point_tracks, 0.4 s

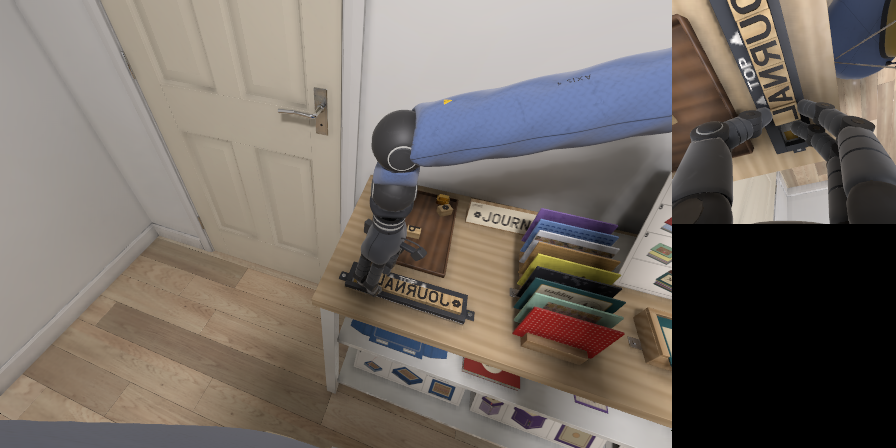R 100 120 736, 0 68 73, -66 55 -51, 28, tips 0 -27 176, 15 26 179, -15 21 177. Base. Camera 664, 0 -68 -73
0: (383.7, 241.7, 0.648)
1: (384.2, 268.3, 0.748)
2: (371.8, 281.5, 0.723)
3: (0.000, -0.027, 0.176)
4: (0.015, 0.026, 0.179)
5: (-0.015, 0.021, 0.177)
base: (0.000, 0.000, 0.000)

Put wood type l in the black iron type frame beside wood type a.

0: (384.2, 240.2, 0.644)
1: (386.0, 265.7, 0.747)
2: (370.7, 281.9, 0.717)
3: (0.000, -0.032, 0.176)
4: (0.015, 0.030, 0.179)
5: (-0.015, 0.027, 0.177)
